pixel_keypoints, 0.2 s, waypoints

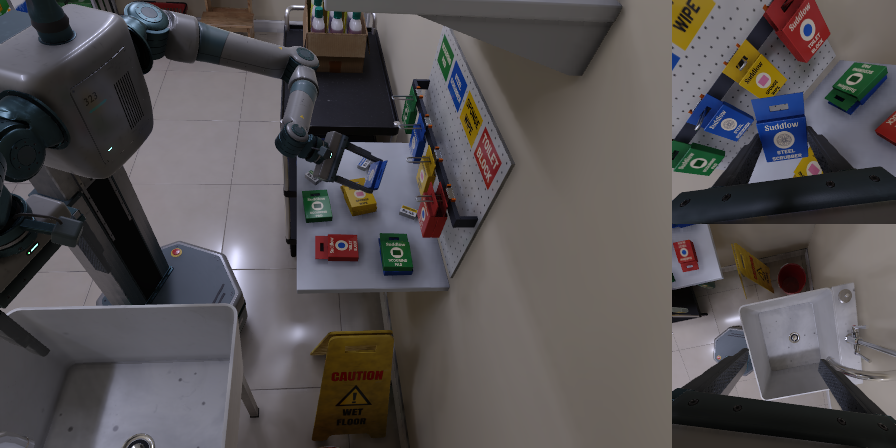R -386 116 604, -7 62 78, -28 74 -61, 128. L 104 -138 1180, 84 30 45, -32 95 -4, 78. Base. Camera 974, 7 -62 -78

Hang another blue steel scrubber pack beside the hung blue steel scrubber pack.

R194549500 L504382516541421494542380519 B500500500
